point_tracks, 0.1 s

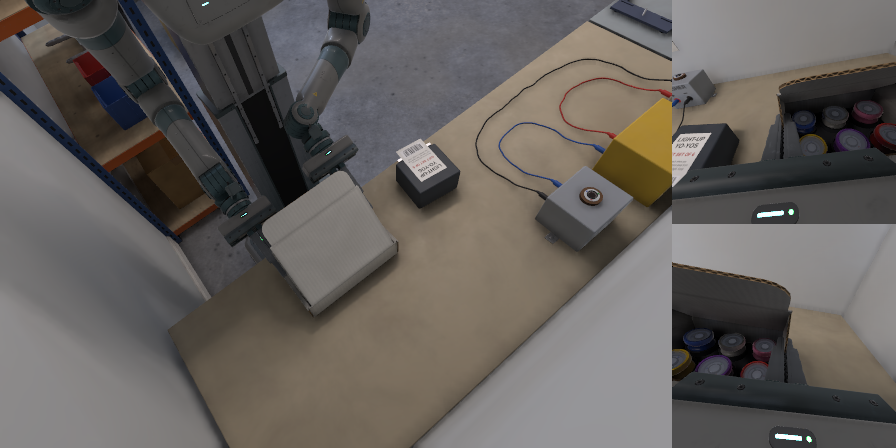R -115 103 898, 61 77 -15, -79 58 -21, 2. L 69 -39 941, 59 81 -3, -80 58 -17, 2. Base. Camera 908, -14 -48 -87
0: (252.6, 227.4, 0.916)
1: (287.8, 265.9, 0.900)
2: (279.8, 271.9, 0.896)
10: (334.3, 165.7, 0.945)
11: (360.8, 209.3, 0.939)
12: (368.1, 203.9, 0.943)
base: (0.000, 0.000, 0.000)

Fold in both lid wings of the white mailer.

0: (252.6, 227.9, 0.918)
1: (287.3, 266.5, 0.901)
2: (280.0, 271.9, 0.897)
10: (334.2, 165.6, 0.945)
11: (361.2, 208.8, 0.940)
12: (367.8, 203.9, 0.943)
